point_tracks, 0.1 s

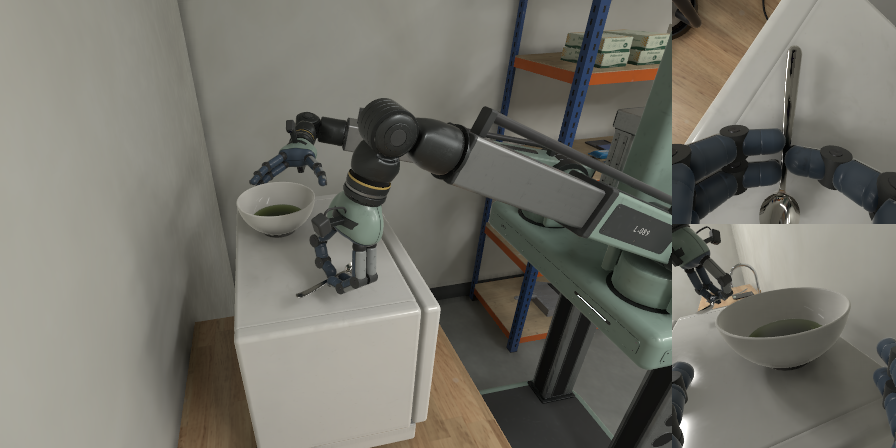R -101 -90 881, -11 66 -74, -98 3 17, 126, tips 0 -75 146, 12 74 147, -12 74 147. L -5 87 623, -28 84 46, -66 -52 54, 0, tips 0 9 128, 12 -8 130, -12 -8 130. Camera 420, -3 -86 -51
0: (297.7, 151.4, 0.970)
1: (321.1, 179.5, 0.868)
2: (255.3, 182.8, 0.894)
3: (0.000, -0.075, 0.146)
4: (0.012, 0.074, 0.147)
5: (-0.012, 0.074, 0.147)
10: (356.1, 212.5, 0.568)
11: (327.6, 276.2, 0.629)
12: (336.3, 284.1, 0.618)
13: (0.000, 0.009, 0.128)
14: (0.012, -0.008, 0.130)
15: (-0.012, -0.008, 0.130)

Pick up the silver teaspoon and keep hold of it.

0: (297.7, 151.4, 0.970)
1: (321.1, 179.5, 0.869)
2: (255.3, 182.8, 0.894)
10: (362.1, 203.1, 0.564)
11: (329.3, 268.0, 0.621)
12: (338.0, 276.0, 0.610)
13: (0.000, 0.005, 0.126)
14: (0.012, -0.003, 0.127)
15: (-0.012, -0.002, 0.127)
